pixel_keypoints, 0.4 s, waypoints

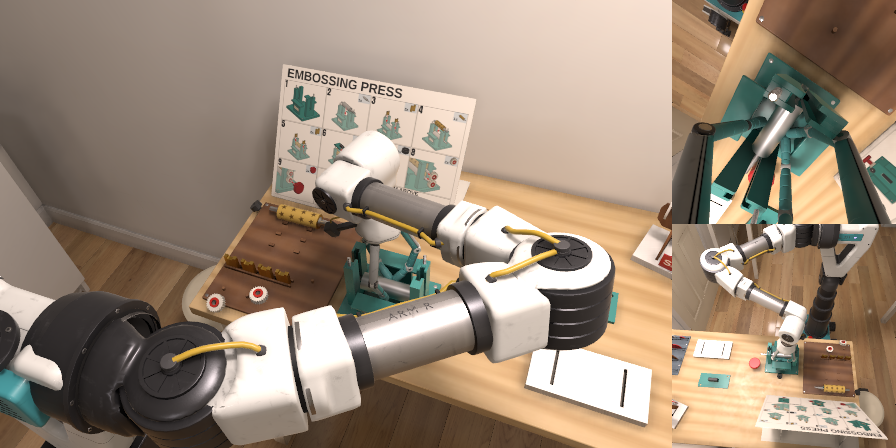R 103 107 1068, 19 70 69, 35 -71 61, 23, tips 0 -36 199, 5 7 196, -6 7 196. Base. Camera 936, -9 -66 -75

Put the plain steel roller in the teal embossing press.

R544520498549600495557570499t500499500i503499499m498500499 B500501500
